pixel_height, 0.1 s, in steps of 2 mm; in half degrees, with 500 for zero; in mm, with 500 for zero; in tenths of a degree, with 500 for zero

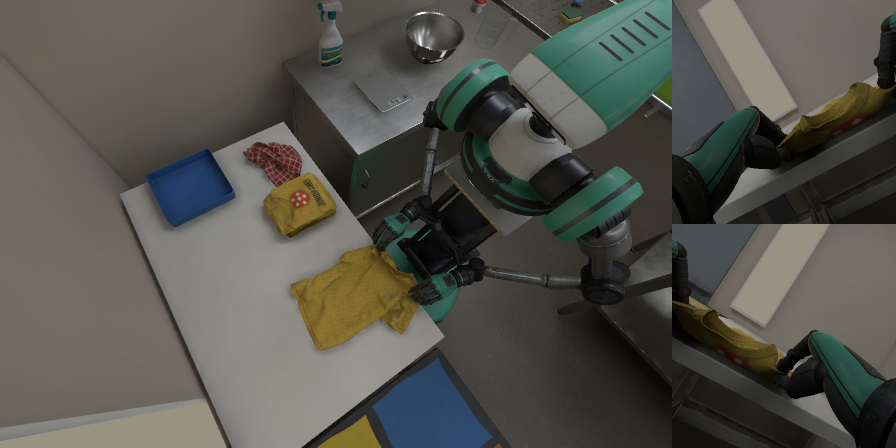R 212 1062 423, -54 64 -55, -51 -77 -39, 0, tips 15 36 124, 21 50 126, 8 50 127, -13 48 122, -28 49 110. L 311 1064 267, -73 63 -25, 56 77 31, 0, tips 14 -41 125, 21 -52 126, 3 -48 126, -13 -47 122, -28 -49 110. Base. Camera 1916, 5 90 43, 100 -5 0

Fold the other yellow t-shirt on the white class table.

R381246426498500502501t500499499i500509500m496511499r500515500l499514501 L413291425498500503501t501504498i500492499m500485501r500487501l499486501 B500500500
